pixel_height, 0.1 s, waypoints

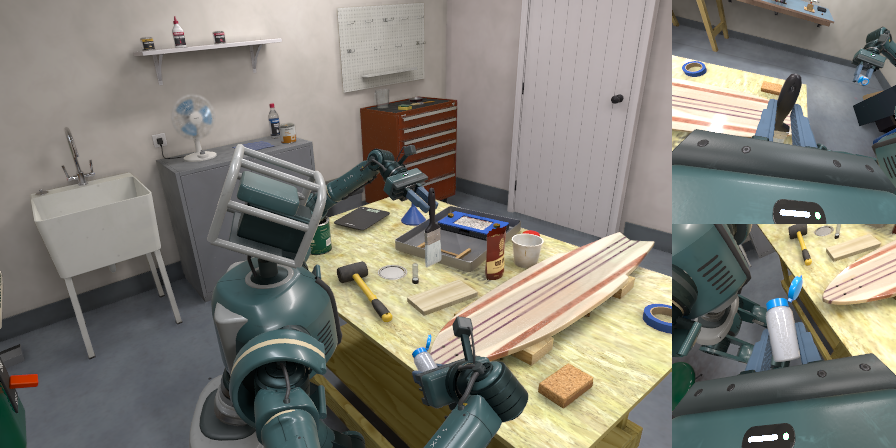R 118 575 636, -29 54 79, 94 0 34, 32. L 205 438 1095, 52 41 -75, -83 1 -56, 21. Base. Camera 794, -3 39 92, 100 8 0

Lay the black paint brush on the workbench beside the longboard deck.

R428373219499500500492 L434212347527519476488 B500500500
